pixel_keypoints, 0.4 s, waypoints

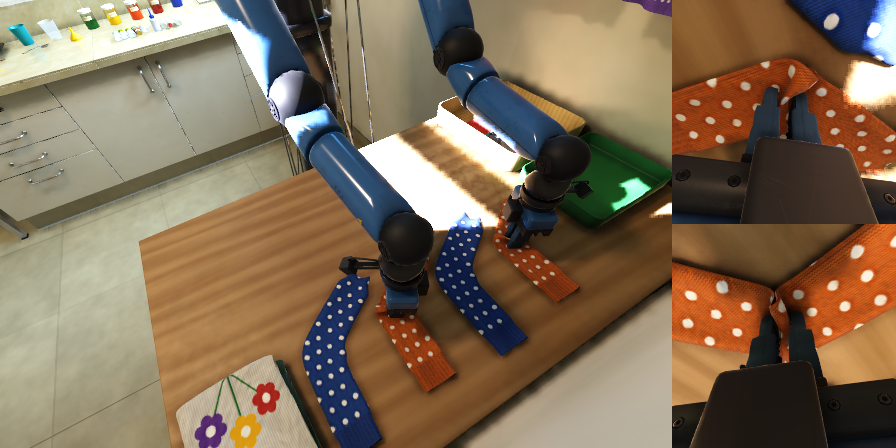R 117 162 614, 9 63 77, -3 77 -63, 13. L 389 34 689, 8 63 77, 3 -78 63, 12. Base. Camera 601, -8 -63 -77

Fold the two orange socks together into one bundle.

R563577499558613497560632503 L698465500674515496678529502 B500500500
